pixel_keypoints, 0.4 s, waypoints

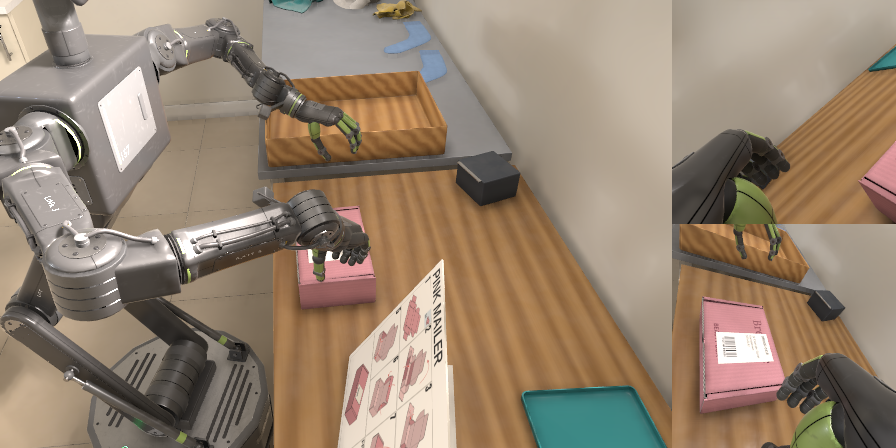R -10 72 991, -9 73 67, 53 -54 66, 44, tips 15 17 125, 21 76 125, 4 76 125, -13 77 122, -27 79 109. L 10 -172 1317, 41 82 41, -87 21 45, 56, tips 15 -11 124, 21 -82 125, 4 -82 125, -13 -83 121, -27 -85 109. Base. Camera 1639, -3 -78 -62

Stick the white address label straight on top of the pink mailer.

done
